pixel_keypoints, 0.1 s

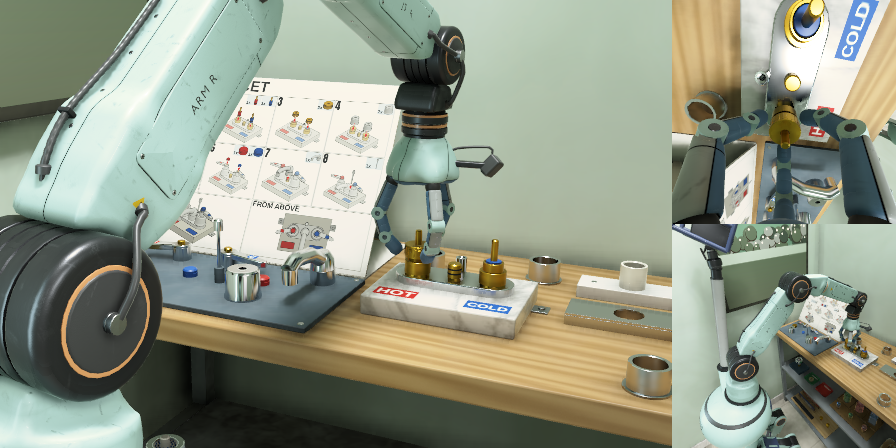R 110 29 1109, -2 97 26, -70 17 -70, 43, tips 0 -30 147, 25 14 147, -25 15 146. Base. Camera 387, 1 -96 -26

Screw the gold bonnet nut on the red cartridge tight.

R585399500594526498567537502t500506500i495497500m504498501 B500500500
